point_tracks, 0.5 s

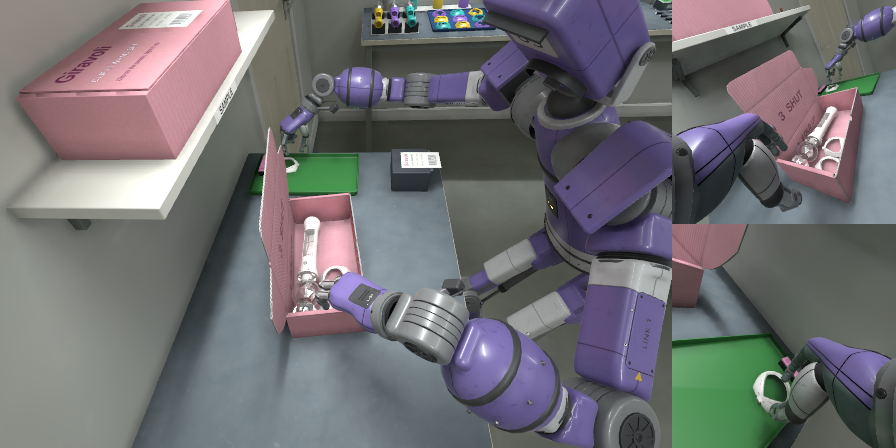R -136 -241 1187, -6 73 69, -90 26 -36, 21, tips 15 22 125, 15 72 125, 6 43 74, -10 40 66. L 29 147 639, -8 50 86, 76 59 -26, 60, tips 14 -9 124, 21 -84 125, 4 -84 125, -13 -85 122. Base. Camera 1552, -6 -68 -73
0: (292.9, 114.9, 1.105)
1: (299.3, 147.9, 1.195)
2: (287.5, 150.3, 1.180)
3: (0.015, 0.022, 0.125)
4: (0.015, 0.072, 0.125)
5: (0.006, 0.043, 0.074)
6: (-0.010, 0.040, 0.066)
10: (361.9, 282.7, 0.535)
11: (369.6, 322.0, 0.628)
12: (334.4, 292.3, 0.649)
13: (0.014, -0.009, 0.124)
14: (0.021, -0.084, 0.125)
15: (0.004, -0.084, 0.125)
16: (-0.013, -0.085, 0.122)
base: (0.000, 0.000, 0.000)

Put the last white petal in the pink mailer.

0: (295.2, 126.3, 1.137)
1: (301.2, 157.6, 1.226)
2: (289.8, 160.0, 1.212)
6: (-0.010, 0.040, 0.065)
10: (361.8, 282.4, 0.535)
11: (369.6, 321.8, 0.628)
12: (334.3, 292.1, 0.650)
13: (0.015, -0.009, 0.124)
14: (0.021, -0.083, 0.125)
16: (-0.013, -0.084, 0.122)
